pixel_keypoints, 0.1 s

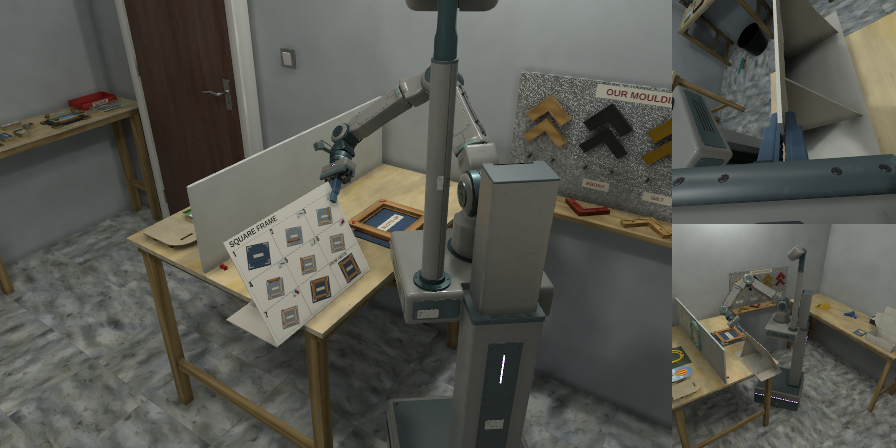R -12 -75 1649, -19 89 -42, -67 20 72, 3. Base. Camera 972, -4 -87 -50

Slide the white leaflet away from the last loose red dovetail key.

R512415489508465490505467486 B500500500
